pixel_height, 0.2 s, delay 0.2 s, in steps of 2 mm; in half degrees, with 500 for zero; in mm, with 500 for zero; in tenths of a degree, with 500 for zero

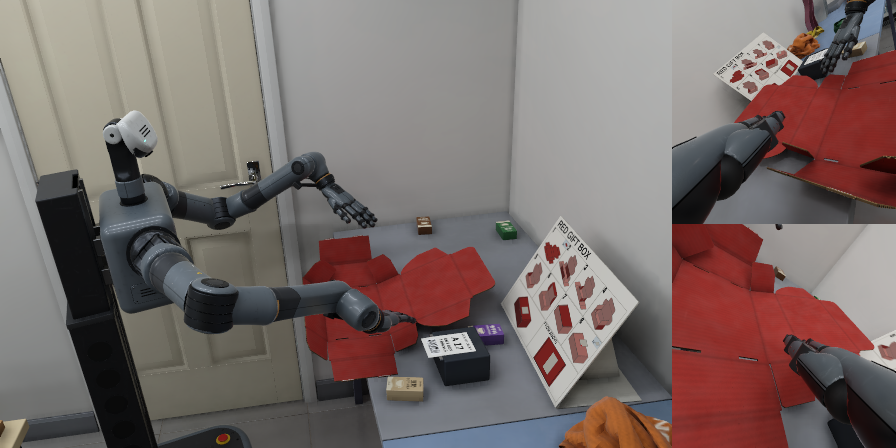R 39 946 1254, 4 100 8, 55 -9 83, 28, tips 58 103 74, 33 143 96, 6 153 101, -22 144 97. L -47 834 1723, 4 100 -8, -81 8 58, 28, tips 58 -103 74, 33 -143 97, 6 -153 102, -22 -144 97. Base. Camera 1770, -4 43 90, 100 8 0

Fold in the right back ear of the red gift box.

R388355408508510494499t500500500i500500500m500500500r500499501 L345250453523535518501i500500500m500499499r500500499 B500500500
